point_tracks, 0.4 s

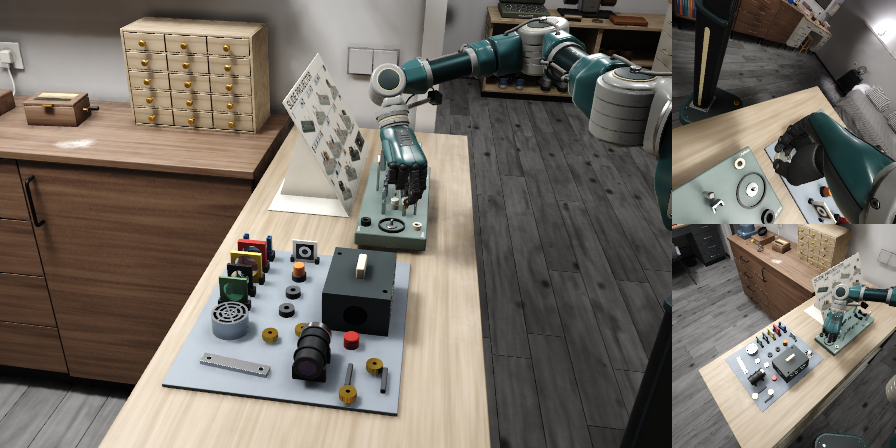R 143 -56 1257, -3 88 48, 34 46 -82, 9, tips 15 34 124, 23 56 125, 6 61 125, -10 43 56, -22 41 51. Base. Camera 695, 2 -87 -49
0: (412.5, 138.2, 1.199)
1: (403.8, 191.9, 1.269)
2: (410.3, 198.1, 1.245)
3: (0.015, 0.034, 0.124)
4: (0.023, 0.056, 0.125)
5: (0.006, 0.061, 0.125)
6: (-0.010, 0.043, 0.056)
7: (-0.022, 0.041, 0.051)
base: (0.000, 0.000, 0.000)

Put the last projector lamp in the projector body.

0: (426.1, 149.4, 1.246)
1: (417.8, 201.6, 1.311)
2: (422.5, 205.7, 1.295)
3: (0.016, 0.047, 0.120)
4: (0.022, 0.051, 0.122)
5: (0.006, 0.054, 0.122)
6: (-0.011, 0.043, 0.056)
7: (-0.021, 0.041, 0.051)
